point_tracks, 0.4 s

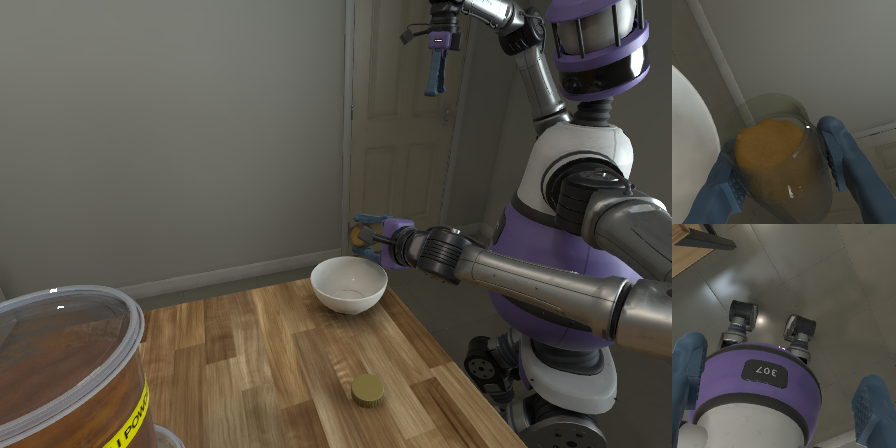R 245 -331 849, -1 90 43, 41 -39 82, 100. L 53 21 699, -54 -14 83, 6 -99 -13, 47. Camera 451, 1 -90 -43
0: (441.5, 32.7, 0.797)
1: (430.1, 90.1, 0.800)
2: (438.6, 86.7, 0.899)
10: (402.7, 244.7, 0.599)
11: (362.4, 216.9, 0.695)
12: (360.1, 249.3, 0.703)

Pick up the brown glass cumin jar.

0: (441.5, 32.7, 0.797)
1: (430.1, 90.1, 0.800)
2: (438.7, 86.7, 0.899)
10: (401.0, 250.0, 0.599)
11: (357.7, 220.5, 0.687)
12: (361.3, 246.4, 0.707)
